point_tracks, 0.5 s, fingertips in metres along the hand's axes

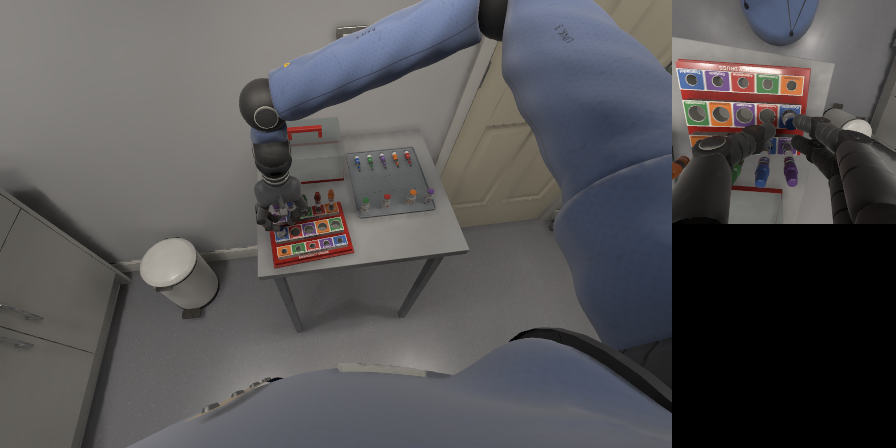R -144 -9 855, -5 54 84, -98 15 -16, 21, tips 0 -22 177, 15 21 178, -15 21 178. Base. Head -8 57. Camera 1668, 0 -54 -84
0: (277.8, 192.2, 0.754)
1: (289.6, 218.6, 0.858)
2: (274.7, 220.8, 0.852)
3 thumb: (0.000, -0.022, 0.177)
4 index: (0.015, 0.021, 0.178)
5 middle: (-0.015, 0.021, 0.178)
base: (0.000, 0.000, 0.000)
head: (-0.142, 1.000)

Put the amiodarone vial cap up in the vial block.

0: (333.4, 162.7, 0.744)
1: (338.9, 193.2, 0.848)
2: (324.0, 195.3, 0.841)
3 thumb: (0.000, -0.023, 0.177)
4 index: (0.015, 0.020, 0.178)
5 middle: (-0.015, 0.020, 0.178)
head: (-0.142, 0.997)
